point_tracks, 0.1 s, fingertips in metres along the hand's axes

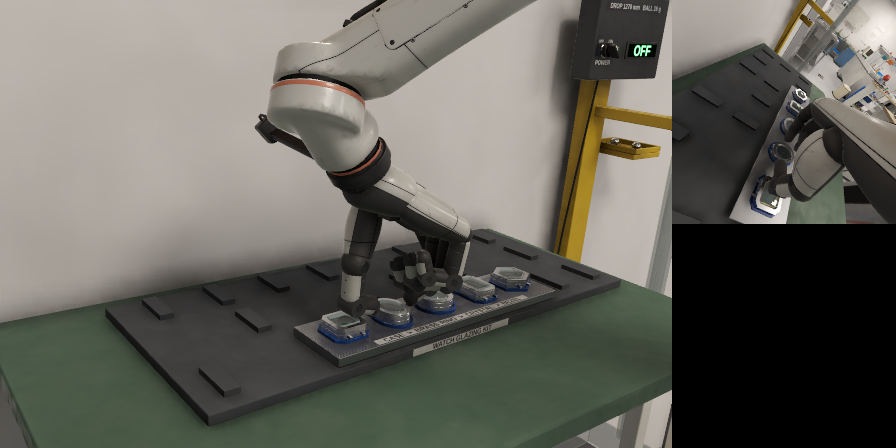R 65 101 806, -6 95 30, 81 -13 57, 23, tips 24 36 155, 24 97 157, 9 62 105, -14 58 92, -31 56 83. Base. Camera 370, 5 -95 -30
0: (400.0, 211.5, 0.770)
1: (376.8, 314.4, 0.794)
2: (405.0, 306.9, 0.818)
3 thumb: (0.024, 0.036, 0.155)
4 index: (0.024, 0.097, 0.157)
5 middle: (0.009, 0.062, 0.105)
6 ring: (-0.014, 0.058, 0.092)
7 little: (-0.031, 0.056, 0.083)
base: (0.000, 0.000, 0.000)

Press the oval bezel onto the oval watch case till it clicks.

0: (401.2, 204.7, 0.767)
1: (374.0, 309.2, 0.788)
2: (409.7, 300.0, 0.818)
3 thumb: (0.021, 0.026, 0.166)
4 index: (0.022, 0.107, 0.169)
6 ring: (-0.014, 0.057, 0.094)
7 little: (-0.030, 0.055, 0.084)
